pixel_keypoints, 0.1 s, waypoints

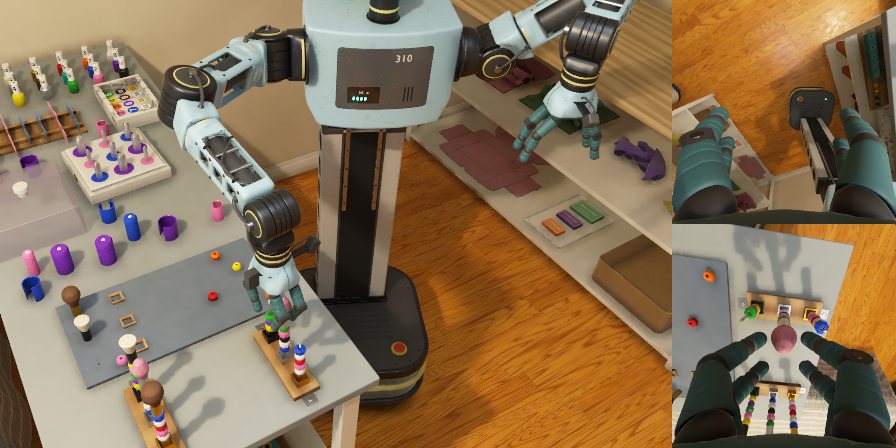R -106 149 1170, -4 73 68, 63 54 -55, 34, tips 19 -25 131, 19 25 131, -19 25 131, -19 -26 131. L 401 -138 1226, -4 73 68, -99 4 -10, 112, tips 19 66 131, 19 -66 131, -19 -66 131, -19 66 131. Base. Camera 1076, 4 -73 -68

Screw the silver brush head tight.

R437555500432614498447638502t500505500i500495500m500495500r500505500 L736300500683387500752384500 B500500500
